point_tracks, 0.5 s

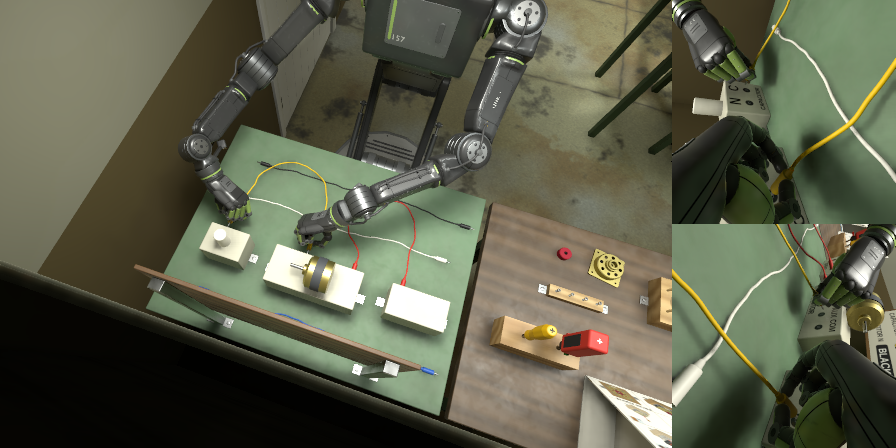R -287 -13 1097, -19 77 60, 94 32 -10, 2, tips 18 34 106, 19 57 108, 7 44 65, -10 42 58, -22 42 52. L -72 59 1074, -19 77 61, 95 30 -9, 1, tips 18 -34 107, 19 -57 108, 6 -44 65, -10 -42 57, -22 -42 52. Base. Camera 1057, 2 -37 -93
0: (234.0, 182.6, 1.024)
1: (228.8, 217.2, 1.098)
2: (235.8, 219.7, 1.095)
3: (0.018, 0.034, 0.106)
4: (0.019, 0.057, 0.108)
5: (0.007, 0.044, 0.065)
6: (-0.010, 0.042, 0.058)
7: (-0.022, 0.042, 0.052)
10: (315.3, 209.8, 1.001)
11: (312.2, 245.8, 1.073)
12: (304.9, 243.4, 1.075)
13: (0.018, -0.034, 0.107)
14: (0.019, -0.057, 0.108)
15: (0.006, -0.044, 0.065)
16: (-0.010, -0.042, 0.057)
17: (-0.022, -0.042, 0.052)
base: (0.000, 0.000, 0.000)

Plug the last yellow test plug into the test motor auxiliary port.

0: (231.9, 185.6, 1.022)
1: (228.2, 220.1, 1.097)
2: (234.8, 222.2, 1.095)
3: (0.018, 0.036, 0.105)
4: (0.019, 0.052, 0.105)
5: (0.007, 0.045, 0.064)
6: (-0.010, 0.042, 0.057)
10: (314.9, 213.2, 1.001)
11: (311.1, 248.3, 1.074)
12: (304.4, 245.8, 1.076)
13: (0.019, -0.038, 0.105)
14: (0.019, -0.053, 0.106)
15: (0.006, -0.045, 0.064)
16: (-0.010, -0.042, 0.056)
